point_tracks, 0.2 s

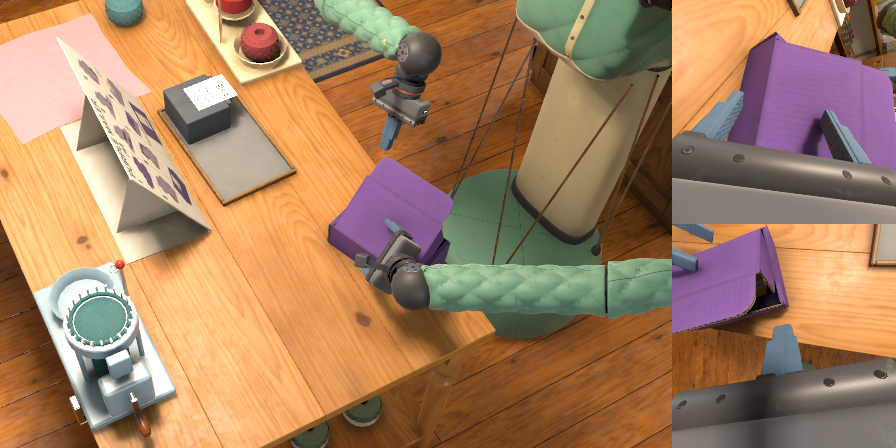R 106 -170 1949, -29 81 51, -76 -52 40, 0. L 84 43 1886, -30 -35 89, 55 -82 -14, 91. Base. Camera 1641, 6 -58 -81
0: (404.1, 92.1, 1.888)
1: (389.1, 144.5, 1.945)
2: (381.7, 139.9, 1.953)
10: (397.0, 267.0, 1.779)
11: (391.1, 221.5, 1.878)
12: (361.0, 266.1, 1.894)
base: (0.000, 0.000, 0.000)

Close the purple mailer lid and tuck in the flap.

0: (404.2, 99.6, 1.841)
1: (400.2, 145.7, 1.927)
2: (392.7, 140.9, 1.934)
10: (397.1, 267.1, 1.779)
11: (391.1, 221.7, 1.878)
12: (361.1, 266.3, 1.894)
